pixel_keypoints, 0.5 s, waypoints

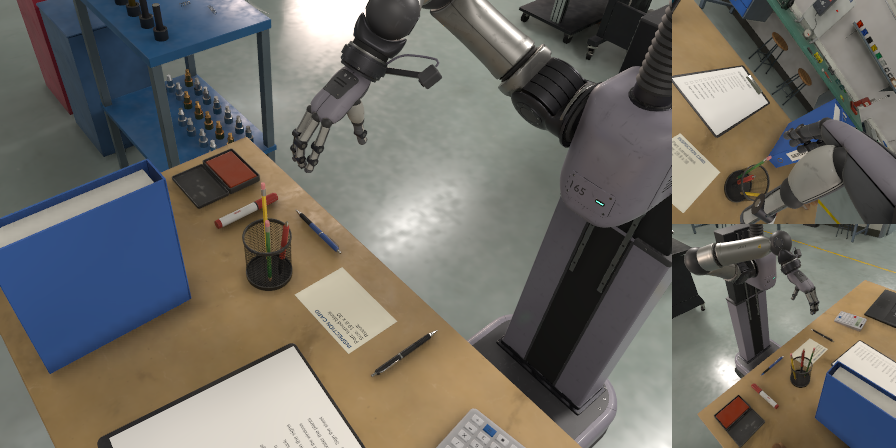R -1 -103 869, -3 70 71, -79 42 -45, 81, tips 13 -10 103, 18 89 104, 3 90 105, -11 90 102. Camera 844, 3 -70 -71

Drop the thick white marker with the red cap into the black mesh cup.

R501279500520374495475406505i496500500m501449468r502445472
